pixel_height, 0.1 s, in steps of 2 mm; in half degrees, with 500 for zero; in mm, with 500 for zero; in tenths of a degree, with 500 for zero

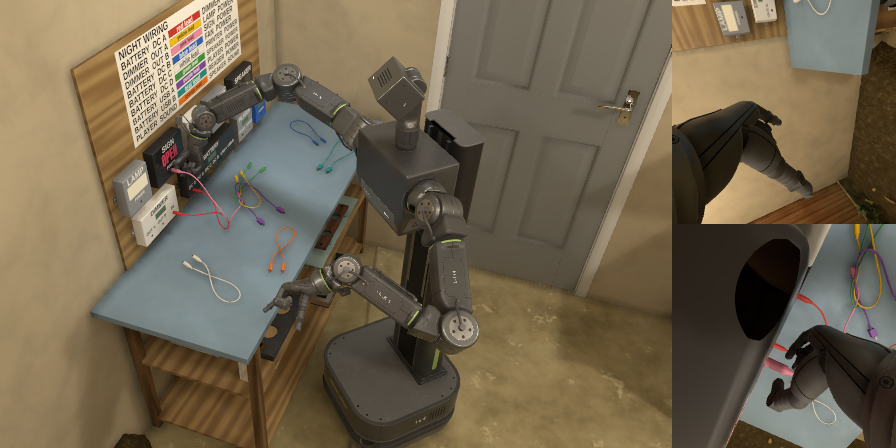R -483 1133 1609, -58 46 -68, 21 88 42, 19, tips 14 17 90, 14 62 92, 6 36 61, -8 34 53, -18 33 47. L -101 1110 980, -45 57 -68, 83 0 -56, 61, tips 13 11 103, 13 -89 104, 5 -37 62, -9 -33 56, -18 -33 51. Base. Camera 2120, 2 64 77, 100 -3 0

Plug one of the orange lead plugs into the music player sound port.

R177172494500500500501t500500500i500500500m500500500r500499502l501500502 L281317505500500500500t500500500i500500500m500500501r500500500l501500501 B500500500
